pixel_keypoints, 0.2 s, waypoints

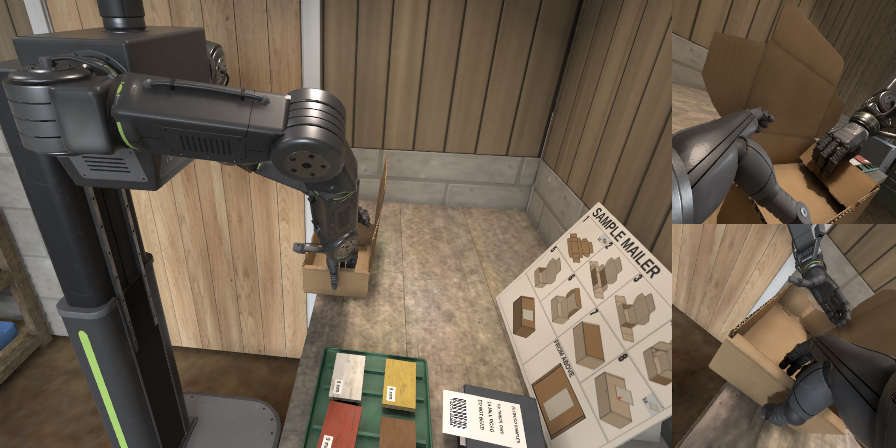R 1 124 968, -1 87 49, 14 -48 87, 47, tips 13 11 104, 18 70 105, 3 70 106, -11 70 102, -23 72 92. L 8 1 1100, -18 72 -67, -95 6 32, 81, tips 14 31 89, 18 -110 90, 4 -111 91, -10 -111 88, -26 -107 67. Base. Camera 1440, 2 -88 -48

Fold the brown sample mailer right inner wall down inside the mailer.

R500515498497593502501570495t500499500i501499500m500499500r501501500l500501500 L509457502484503502520499501t488499500i500500500m501500499r500500500l498500498 B500500500
